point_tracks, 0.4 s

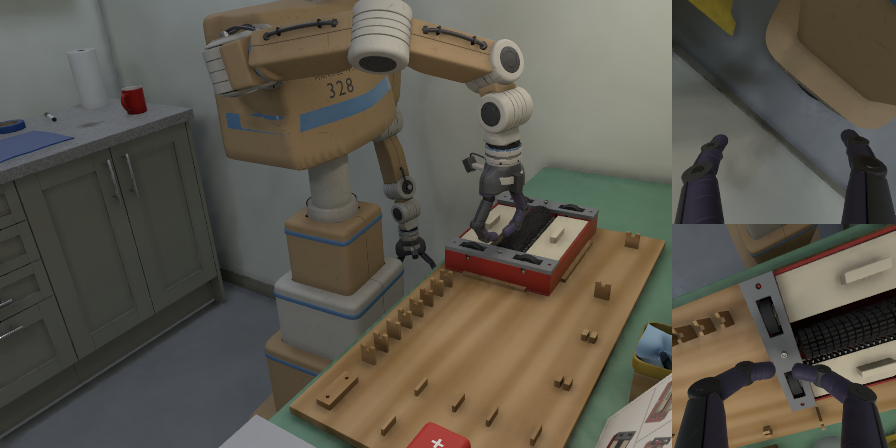R 295 26 1022, 9 90 43, 85 -29 43, 16, tips 0 -17 130, 0 16 131. L 246 173 1779, 16 91 38, -98 19 -4, 126, tips 0 75 146, 0 -74 147. Base. Camera 1409, -9 -90 -43
0: (501.3, 175.2, 0.971)
1: (491.8, 240.7, 1.014)
2: (506.4, 234.6, 1.030)
3: (0.000, -0.017, 0.130)
4: (0.000, 0.016, 0.131)
10: (409.3, 244.2, 1.733)
11: (390.8, 283.1, 1.776)
12: (436.3, 273.9, 1.782)
13: (0.000, 0.075, 0.146)
14: (0.000, -0.074, 0.147)
base: (0.000, 0.000, 0.000)

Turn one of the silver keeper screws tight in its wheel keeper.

0: (501.2, 175.6, 0.971)
1: (500.1, 242.7, 1.007)
2: (498.2, 233.5, 1.039)
10: (409.3, 244.2, 1.733)
11: (390.8, 283.1, 1.776)
12: (436.4, 273.9, 1.782)
